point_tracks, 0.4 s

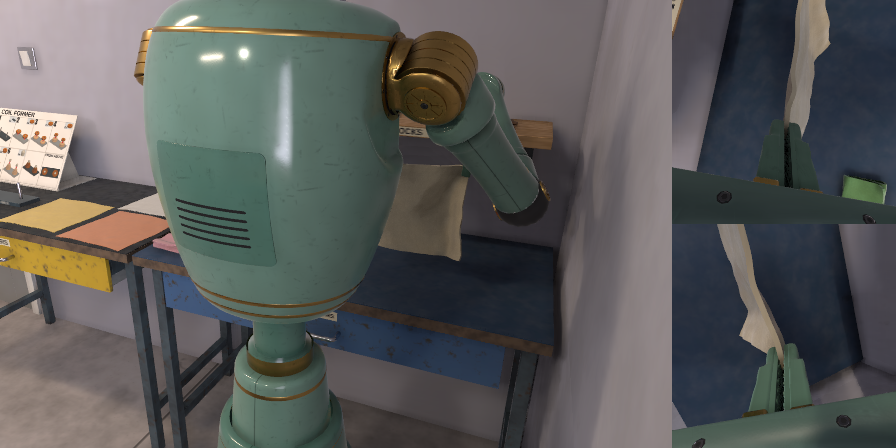R 314 -129 1219, 2 71 70, 41 -64 65, 3. L 96 -163 1297, 60 72 35, -40 65 -65, 3. Base. Camera 1390, 2 -93 -36
0: (475.1, 126.8, 1.135)
1: (465.0, 172.1, 1.211)
2: (467.4, 166.5, 1.226)
10: (344.7, 121.8, 1.256)
11: (371.1, 161.6, 1.290)
12: (374.3, 156.5, 1.305)
base: (0.000, 0.000, 0.000)

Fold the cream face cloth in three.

0: (474.3, 132.8, 1.143)
1: (464.4, 177.4, 1.220)
2: (466.8, 171.6, 1.235)
10: (343.9, 127.8, 1.260)
11: (370.2, 167.4, 1.294)
12: (373.5, 162.0, 1.309)
